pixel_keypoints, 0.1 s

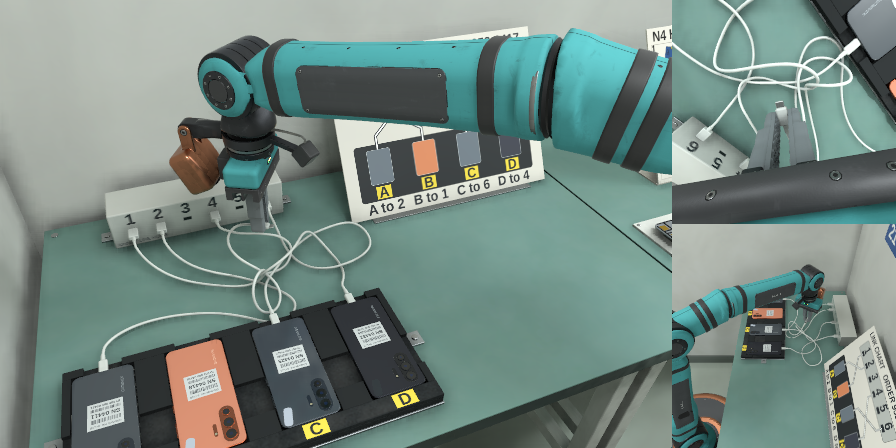R -114 -6 813, 1 79 62, -16 61 -77, 11. Camera 1433, 0 -79 -62

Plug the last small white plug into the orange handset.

R386397484402498477394510489
